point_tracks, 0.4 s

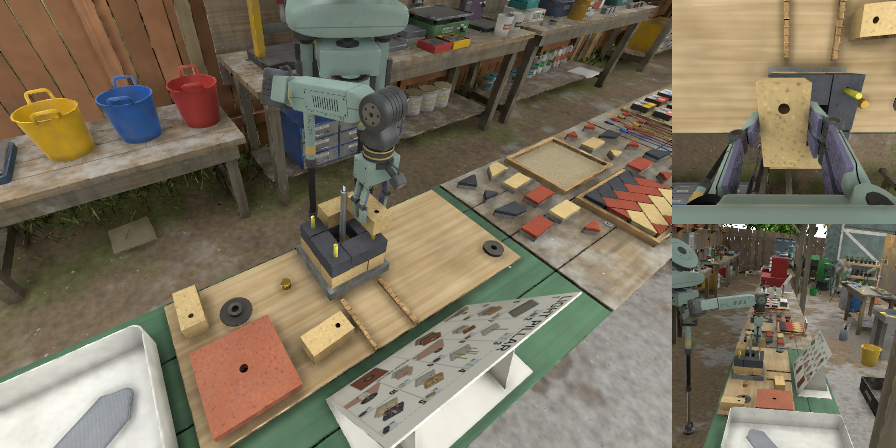R 85 -38 748, -1 71 70, -85 36 -38, 54. Base. Camera 715, 1 -71 -70
0: (375.3, 165.1, 0.664)
1: (382.4, 202.1, 0.762)
2: (357.6, 212.5, 0.734)
base: (0.000, 0.000, 0.000)

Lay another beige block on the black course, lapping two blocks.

0: (375.7, 167.6, 0.666)
1: (381.0, 204.5, 0.763)
2: (359.5, 213.6, 0.739)
